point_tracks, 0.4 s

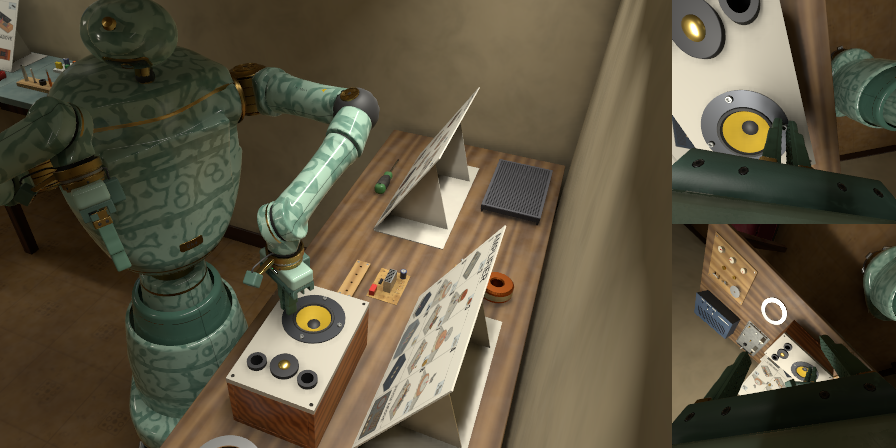R -344 47 899, 28 90 33, -44 -18 88, 96. L -93 159 1117, -1 79 62, -63 -48 61, 8. Base. Camera 963, 0 -78 -62
0: (84.3, 182.4, 0.859)
1: (121.1, 261.6, 0.848)
2: (113.2, 244.8, 0.950)
10: (284.4, 258.5, 1.043)
11: (283.3, 300.3, 1.126)
12: (291.5, 308.4, 1.109)
base: (0.000, 0.000, 0.000)

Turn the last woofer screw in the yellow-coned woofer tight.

0: (83.9, 182.5, 0.859)
1: (120.7, 261.7, 0.848)
2: (112.9, 245.0, 0.950)
10: (283.8, 258.3, 1.042)
11: (288.6, 300.8, 1.123)
12: (285.1, 307.9, 1.108)
